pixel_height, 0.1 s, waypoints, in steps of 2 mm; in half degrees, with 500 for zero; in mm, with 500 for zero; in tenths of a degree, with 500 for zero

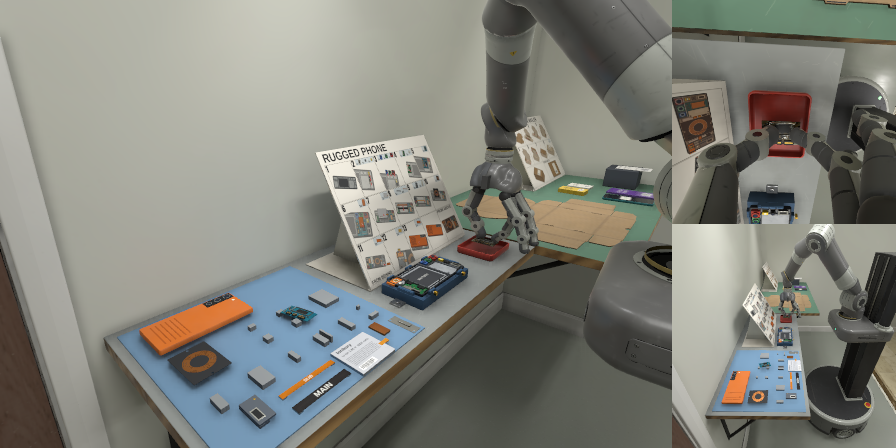R 373 332 883, 0 100 0, 72 0 -69, 13, tips 0 -19 176, 30 95 176, 0 18 178, -30 95 176. Base. Camera 1183, 0 33 94, 100 1 0

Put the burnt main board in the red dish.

R487233423501499500487t500505498i500500500m500493498r500500500 B500500500
